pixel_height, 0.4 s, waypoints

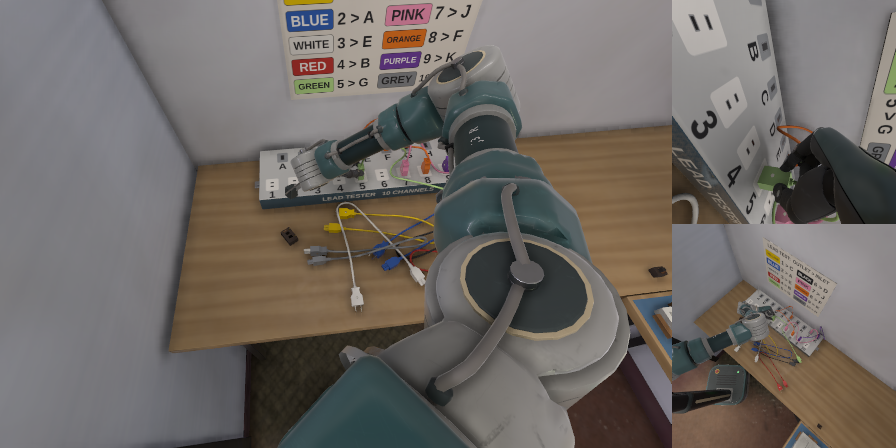R 61 617 563, 70 70 14, -15 -5 99, 1, tips 14 39 122, 15 65 126, 7 45 62, -10 43 56, -22 42 50. Base. Head -45 57. Camera 693, 0 84 54, 100 0 0

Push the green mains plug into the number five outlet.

R359171071500500500499t500499500i500500501m500500500r500500500l501499501 B500500500
